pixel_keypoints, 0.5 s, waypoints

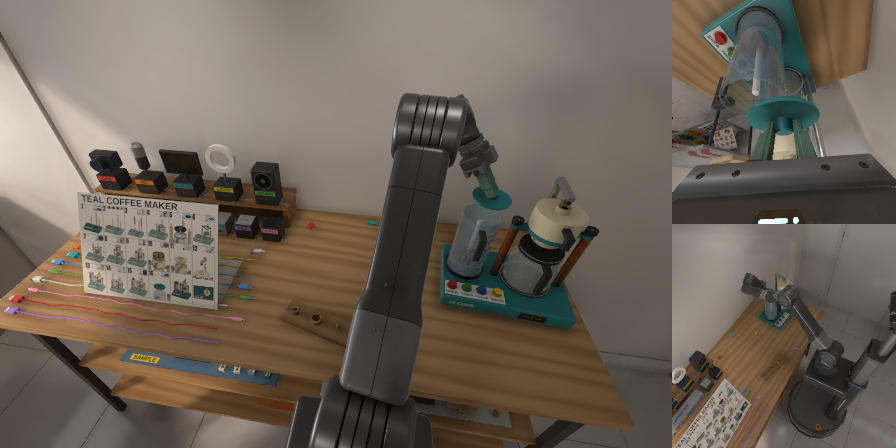R 412 -89 850, 51 82 25, 55 -54 63, 24. Base. Camera 780, 0 -77 -64

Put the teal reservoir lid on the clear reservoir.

R628399488645464483648459464 B500500500
